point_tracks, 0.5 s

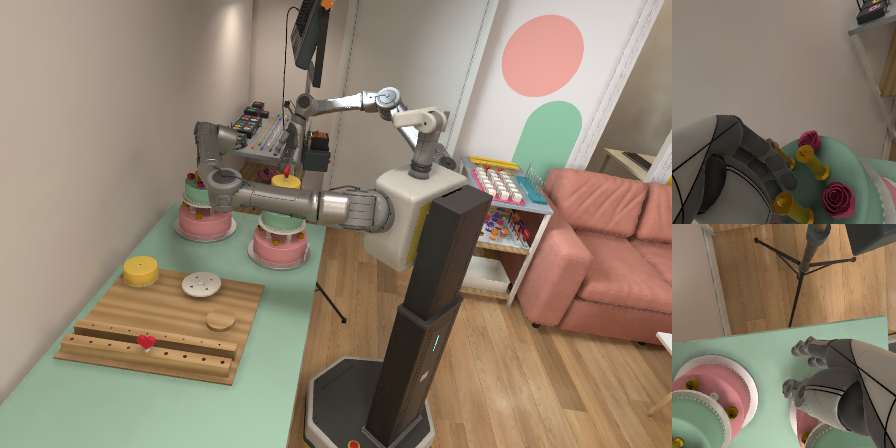R -262 -306 1814, -74 56 -36, 18 68 71, 45, tips 26 88 116, 35 145 115, 6 155 121, -23 146 116. L -489 -188 1720, -18 83 52, 70 48 -53, 28, tips 15 -29 134, 26 -73 135, 7 -73 135, -11 -43 71. Base. Camera 1027, 15 -85 -50
0: (294.0, 134.1, 1.857)
1: (269.1, 142.1, 1.791)
2: (273.5, 154.8, 1.837)
3: (0.026, 0.088, 0.116)
4: (0.035, 0.145, 0.115)
5: (0.006, 0.155, 0.121)
6: (-0.023, 0.146, 0.116)
10: (210.6, 146.3, 1.657)
11: (213.1, 177.3, 1.708)
12: (206.3, 172.1, 1.733)
13: (0.015, -0.029, 0.134)
14: (0.026, -0.073, 0.135)
15: (0.007, -0.073, 0.135)
16: (-0.011, -0.043, 0.071)
base: (0.000, 0.000, 0.000)

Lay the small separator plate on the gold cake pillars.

0: (294.1, 134.1, 1.857)
1: (269.2, 142.1, 1.791)
2: (273.6, 154.8, 1.837)
3: (0.026, 0.089, 0.116)
10: (210.7, 135.0, 1.635)
11: (213.2, 166.8, 1.685)
12: (206.3, 161.7, 1.711)
13: (0.015, -0.028, 0.134)
